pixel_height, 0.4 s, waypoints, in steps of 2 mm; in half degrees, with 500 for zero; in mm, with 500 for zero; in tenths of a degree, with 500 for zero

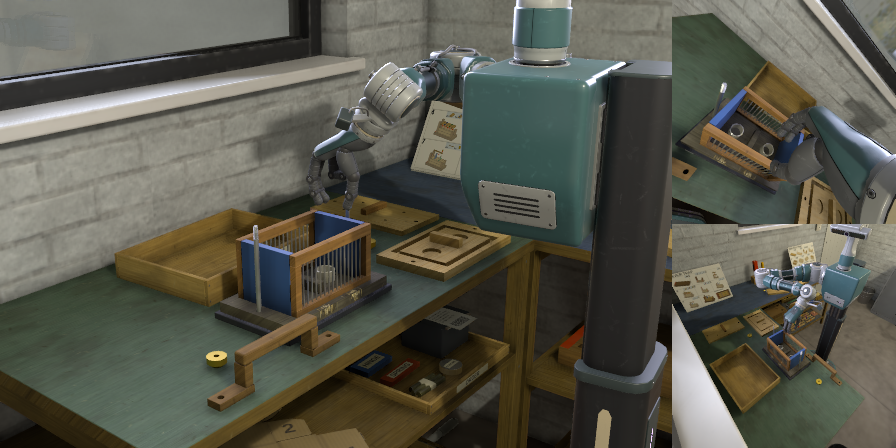R -6 427 1358, -1 100 3, -79 -2 61, 39, tips 15 20 124, 24 74 126, 6 74 126, -10 40 66, -21 39 59. Base. Camera 1486, 0 33 94, 100 1 0

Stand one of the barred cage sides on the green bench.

R332216516500500500500t500500500i500500500m500500500r500500500l500500499 B500500500
